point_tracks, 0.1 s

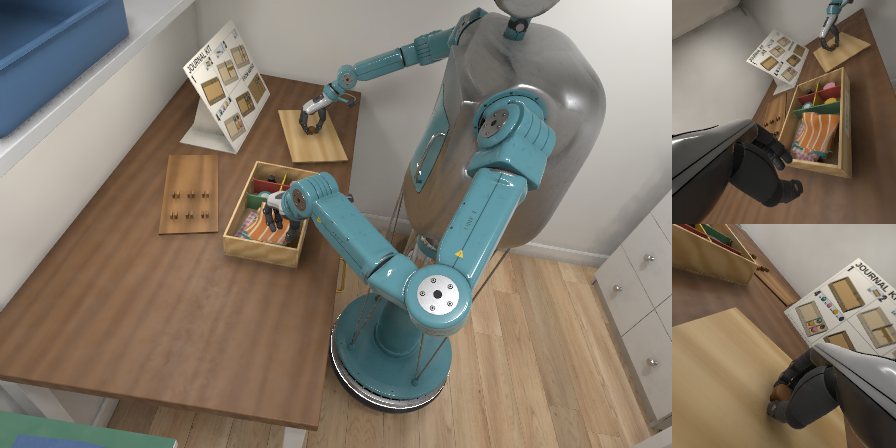R -87 -333 1500, -14 71 69, -96 7 -27, 13, tips 15 30 124, 21 60 125, 3 55 125. L -118 15 940, -14 70 70, 63 61 -49, 26, tips 15 -26 124, 21 -67 126, 4 -67 125. Base. Camera 853, 14 -70 -70
0: (314.0, 98.5, 1.416)
1: (314.9, 129.2, 1.504)
2: (306.0, 129.3, 1.495)
3: (0.015, 0.030, 0.124)
4: (0.021, 0.060, 0.125)
5: (0.003, 0.055, 0.125)
10: (285.0, 189.0, 0.857)
11: (287.8, 236.3, 0.929)
12: (276.2, 223.6, 0.952)
13: (0.015, -0.026, 0.124)
14: (0.021, -0.067, 0.126)
15: (0.004, -0.067, 0.125)
base: (0.000, 0.000, 0.000)

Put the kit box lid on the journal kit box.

0: (314.0, 97.3, 1.414)
1: (313.1, 128.1, 1.500)
2: (307.6, 128.2, 1.495)
3: (0.017, 0.053, 0.116)
4: (0.020, 0.044, 0.120)
5: (0.004, 0.047, 0.121)
10: (285.0, 189.0, 0.857)
11: (287.8, 236.4, 0.929)
12: (276.2, 223.6, 0.952)
13: (0.016, -0.026, 0.125)
